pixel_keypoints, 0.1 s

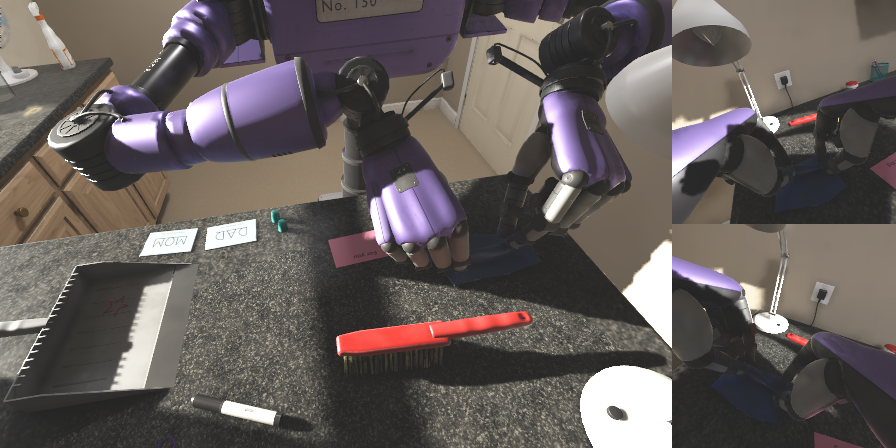R 215 60 613, 44 61 66, 13 68 -72, 0, tips 28 69 215, 29 98 217, 12 79 109, -18 75 98, -39 73 89. L 314 16 585, -29 80 53, -12 -58 81, 0, tips 28 -70 215, 29 -98 217, 11 -79 109, -17 -75 98, -38 -73 89. Camera 1423, -7 -71 -70

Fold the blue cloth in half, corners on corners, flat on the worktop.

R598489505611542504615554504t500510497i501491497m500500500r500500500l501499500 L717424500t500491497i501509497m500500500r499500500l501500500
